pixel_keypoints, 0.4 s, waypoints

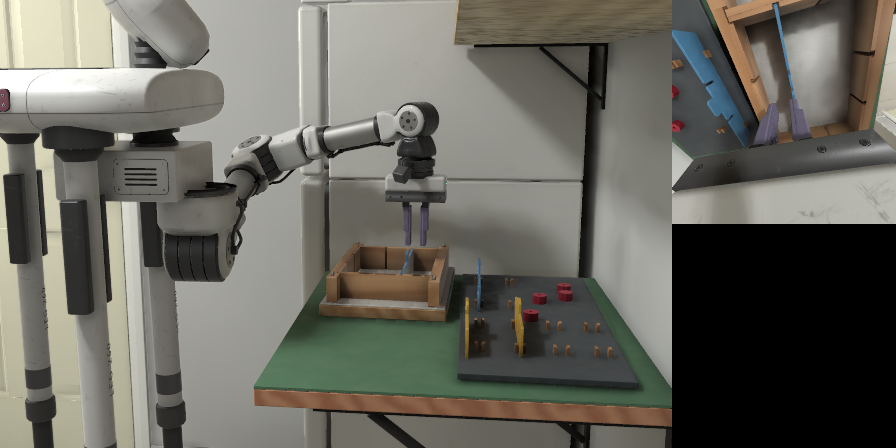R 151 28 1538, 1 98 18, -98 -3 18, 17. Base. Camera 1303, -1 -98 -18

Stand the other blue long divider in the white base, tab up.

R626430486637526486613525486 B500500500
